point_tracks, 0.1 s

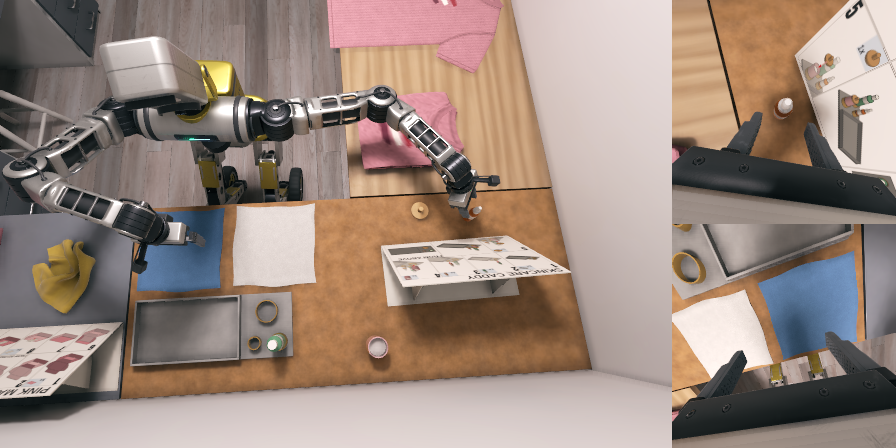R -409 47 909, -1 25 97, -100 -2 -1, 110. L 409 -59 1075, 47 42 78, -41 88 -24, 59. Base. Camera 1123, 1 -25 -97
0: (155.1, 230.4, 0.792)
1: (202.6, 241.6, 0.909)
2: (152.3, 240.5, 0.908)
10: (461.0, 183.9, 0.982)
11: (464.0, 215.2, 1.066)
12: (472.3, 192.7, 1.085)
base: (0.000, 0.000, 0.000)

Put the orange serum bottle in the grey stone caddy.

0: (155.1, 230.6, 0.793)
1: (202.6, 241.7, 0.909)
2: (152.3, 240.6, 0.908)
10: (463.7, 189.3, 1.004)
11: (466.5, 219.5, 1.088)
12: (474.6, 197.5, 1.106)
